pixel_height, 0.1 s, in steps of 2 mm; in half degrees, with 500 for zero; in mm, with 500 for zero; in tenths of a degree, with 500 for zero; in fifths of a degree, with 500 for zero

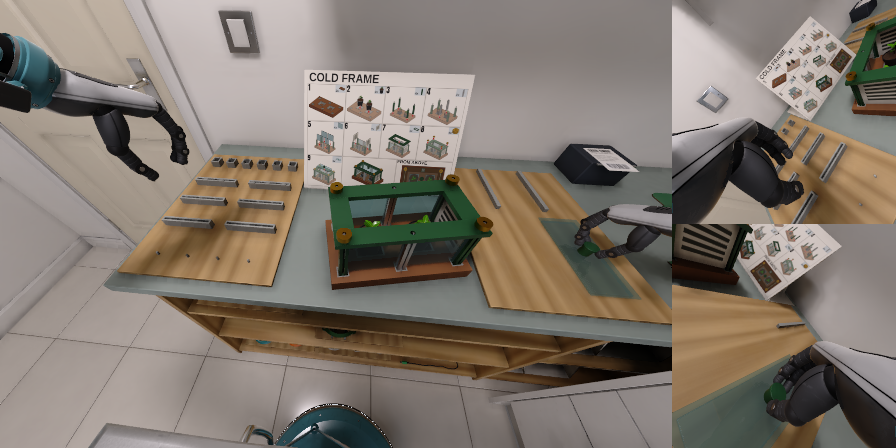R 551 391 280, 0 100 0, -29 0 96, 21, tips 15 29 124, 24 65 126, 6 64 125. L -273 205 307, 1 100 1, -39 1 -92, 33, tips 15 -23 124, 24 -71 126, 7 -71 125. Base. Head 6 49. Camera 1255, 0 75 66, 100 0 0

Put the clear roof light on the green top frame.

R597243436500500500485t501511497i499492498m500495498 L163163525500500500501t500500500i500500500m500500500 B500500500 E500499
